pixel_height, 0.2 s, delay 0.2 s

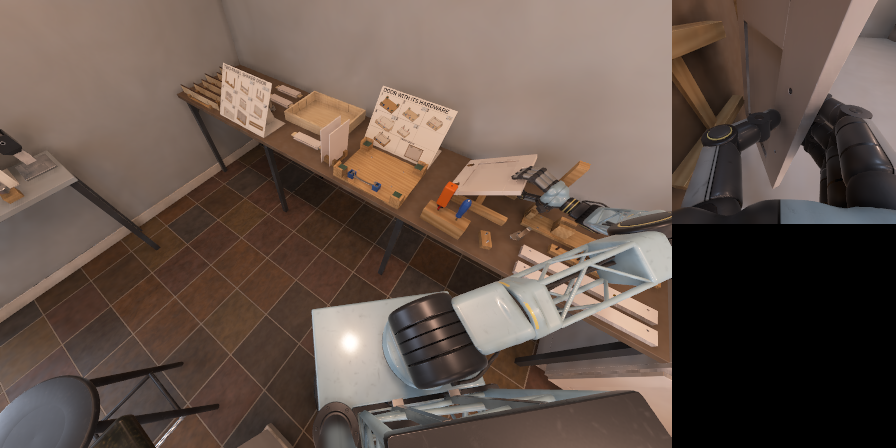R 763 725 714, -59 9 80, -6 -100 8, 13, tips 0 -16 171, 30 21 178, 0 21 178, -30 22 178. Base. Head -8 56. Camera 922, 0 83 56, 100 0 0

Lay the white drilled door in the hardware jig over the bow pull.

R523167253503500502487t500520492i500481492m500482492r500483493 B500500500
